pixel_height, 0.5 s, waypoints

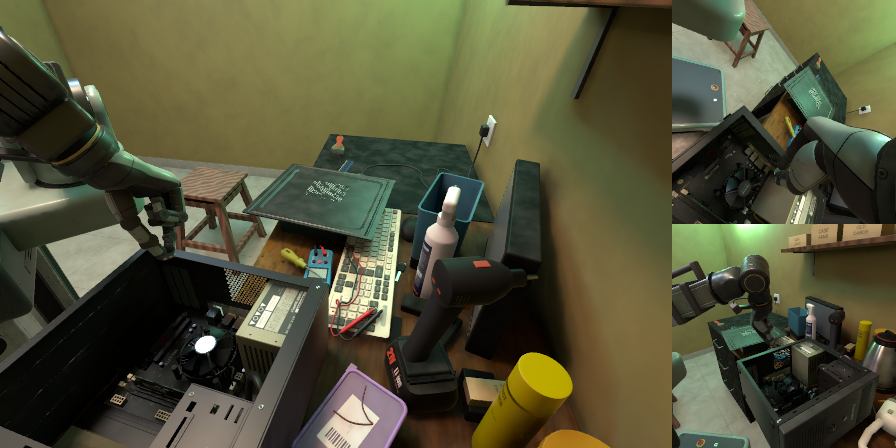R -233 291 345, 24 92 -32, 25 26 93, 0, tips 15 39 124, 17 57 124, 7 45 63, -10 43 56. Camera 523, 1 58 81, 100 -2 0

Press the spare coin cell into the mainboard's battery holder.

R155308130517468515500t502511496i501490496m500500500r500500500
